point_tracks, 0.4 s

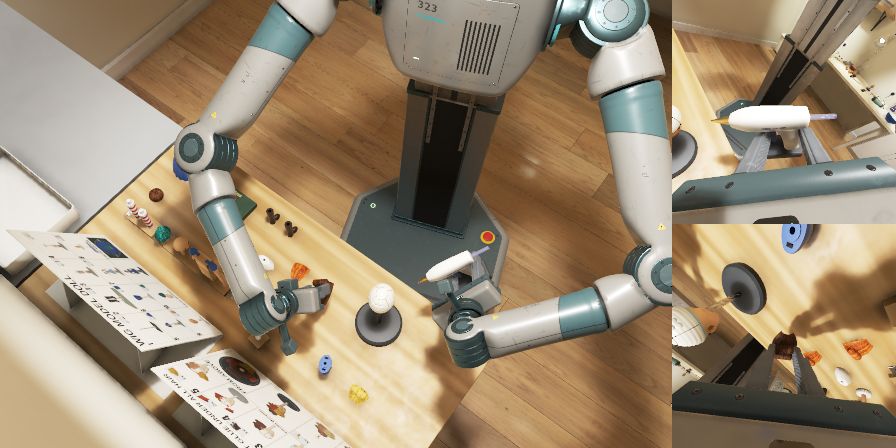R -43 149 1435, 37 -7 93, -92 11 37, 33. L 270 87 1340, 15 -47 87, 75 -53 -41, 47. Base. Camera 1423, -3 -47 -88
0: (293.3, 298.7, 1.324)
1: (326.7, 288.4, 1.426)
2: (305.5, 290.0, 1.445)
10: (464.7, 296.9, 1.235)
11: (476.4, 256.5, 1.326)
12: (450.2, 272.3, 1.354)
base: (0.000, 0.000, 0.000)

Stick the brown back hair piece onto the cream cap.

0: (302.3, 302.7, 1.285)
1: (330.7, 285.5, 1.391)
2: (316.1, 297.2, 1.405)
10: (472.8, 293.7, 1.236)
11: (483.7, 253.6, 1.327)
12: (457.7, 269.2, 1.354)
